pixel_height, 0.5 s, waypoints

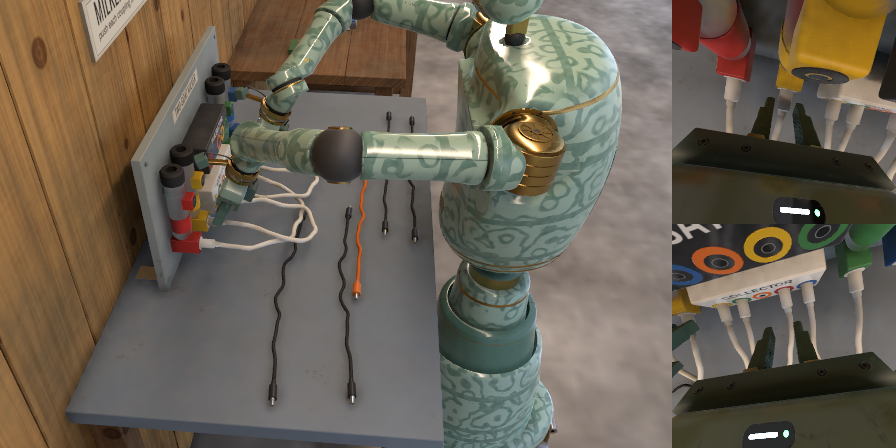R -184 853 1281, -42 91 3, 8 0 100, 27. L -239 888 1105, -41 91 4, 9 -1 100, 27. Base. Camera 983, 1 64 77, 100 -1 0

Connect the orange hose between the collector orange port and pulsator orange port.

R280150129500542500500 L253215120499458500500 B500500500
